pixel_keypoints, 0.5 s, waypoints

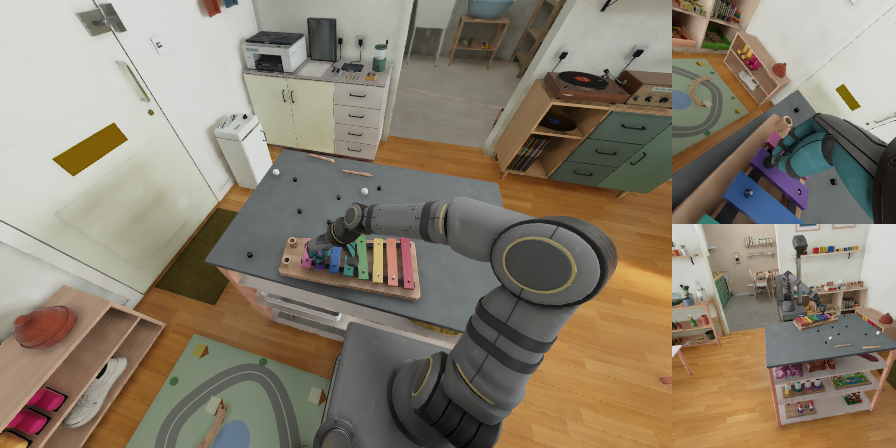R -46 101 652, 1 61 79, -99 -11 10, 0, tips 13 36 102, 18 45 104, 4 45 104. Base. Head 15 52. Camera 664, -1 -61 -79

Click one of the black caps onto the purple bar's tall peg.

R481522523487556521480555521t500502500i500498500m500500500 B500500500 E499500
